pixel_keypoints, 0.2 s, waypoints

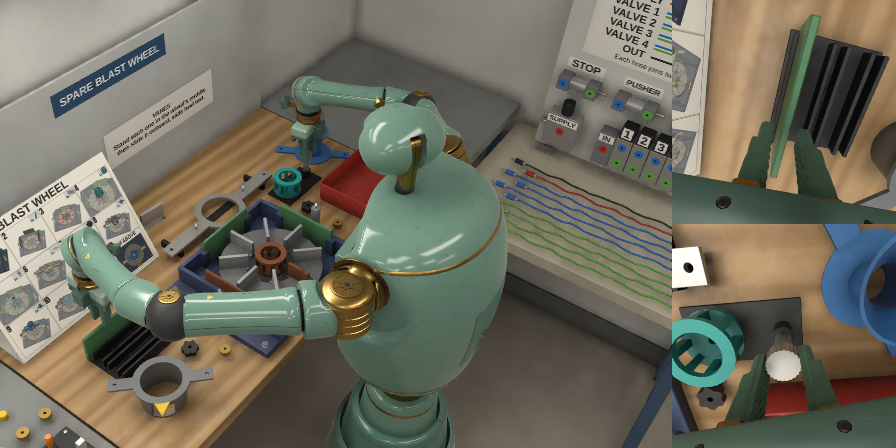R -79 -194 2203, -4 73 68, 44 -60 67, 28. L -512 202 1724, -4 72 69, 82 41 -39, 22. Base. Camera 1438, 5 -73 -69

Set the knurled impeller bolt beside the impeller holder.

R472342500466404498476386501 L257581500273643500260630500 B500500500
